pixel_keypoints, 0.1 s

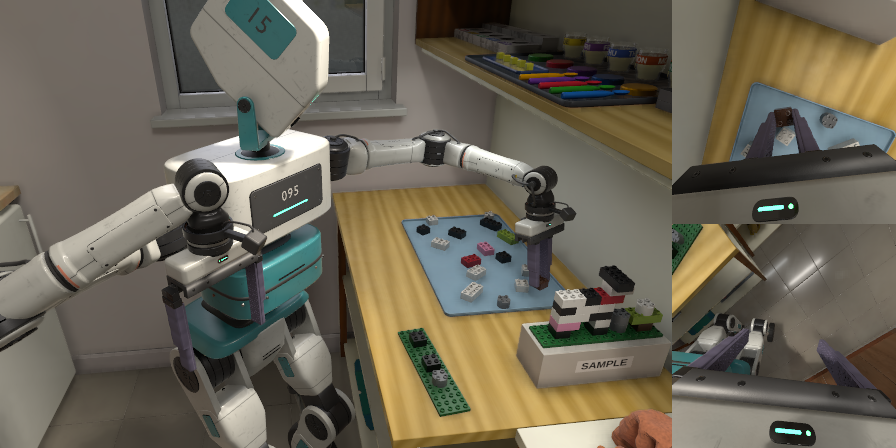R -175 178 793, 2 89 45, -64 36 -68, 128. L 516 140 1274, 12 94 32, -84 27 -48, 30. Base. Camera 775, -2 -89 -45

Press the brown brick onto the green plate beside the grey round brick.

R379571500423633500350705500 L691529465685600468696594463 B500500500
